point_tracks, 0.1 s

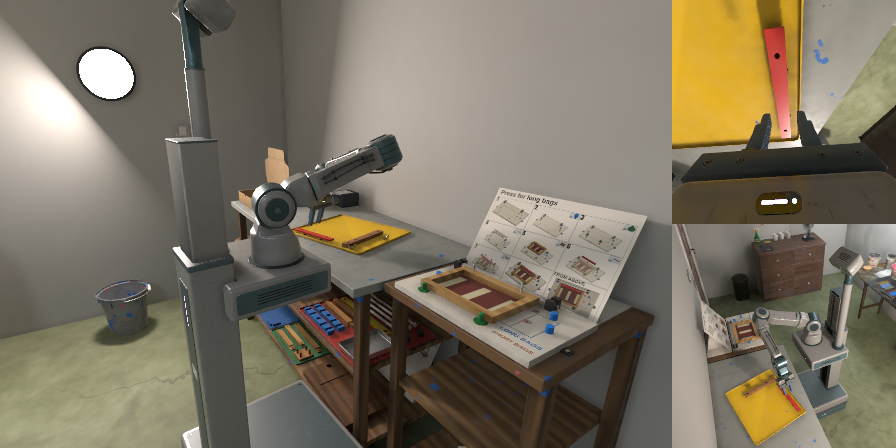R -89 -12 1568, -22 85 48, -68 22 -70, 36. Base. Camera 522, -1 -96 -29
0: (319.4, 194.8, 1.511)
1: (318.5, 218.8, 1.587)
2: (308.8, 221.7, 1.548)
base: (0.000, 0.000, 0.000)

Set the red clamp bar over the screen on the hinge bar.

0: (318.3, 196.6, 1.522)
1: (317.4, 220.2, 1.600)
2: (307.7, 223.1, 1.560)
